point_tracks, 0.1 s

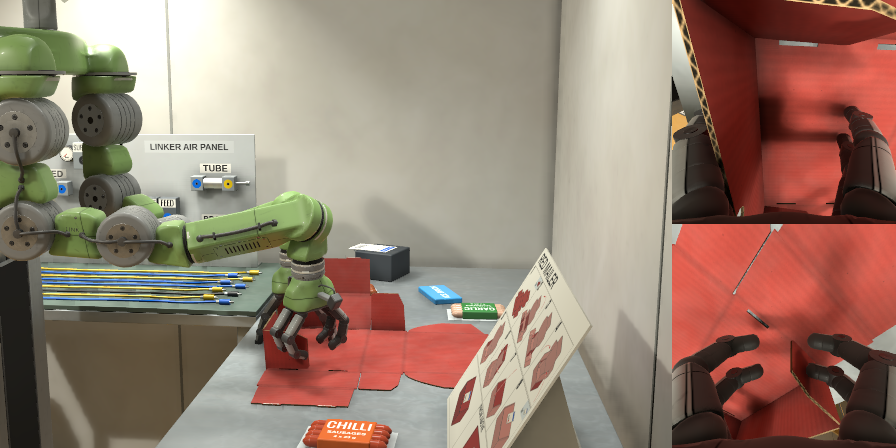R -43 233 1510, 4 96 29, -79 21 -57, 47, tips 18 -32 131, 18 31 131, -18 32 130, -18 -31 131. L -80 230 1694, 3 99 17, 99 -1 -10, 126, tips 18 75 146, 18 -76 146, -18 -76 146, -18 75 147. Base. Camera 531, -1 -98 -17
0: (308.3, 289.3, 1.475)
1: (326.3, 345.4, 1.529)
2: (296.6, 356.2, 1.490)
3: (0.018, -0.032, 0.131)
4: (0.018, 0.031, 0.131)
5: (-0.018, 0.032, 0.130)
6: (-0.018, -0.031, 0.131)
10: (294.0, 278.1, 1.674)
11: (331.5, 335.3, 1.686)
12: (260.9, 335.0, 1.701)
13: (0.018, 0.075, 0.146)
14: (0.018, -0.076, 0.146)
15: (-0.018, -0.076, 0.146)
16: (-0.018, 0.075, 0.147)
base: (0.000, 0.000, 0.000)

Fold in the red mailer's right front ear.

0: (309.4, 286.1, 1.501)
1: (325.0, 339.0, 1.563)
2: (299.5, 352.0, 1.517)
5: (-0.018, 0.030, 0.130)
10: (294.7, 287.0, 1.677)
11: (327.5, 345.7, 1.691)
12: (259.9, 341.7, 1.704)
13: (0.018, 0.065, 0.150)
14: (0.018, -0.068, 0.149)
15: (-0.018, -0.069, 0.149)
16: (-0.018, 0.067, 0.149)
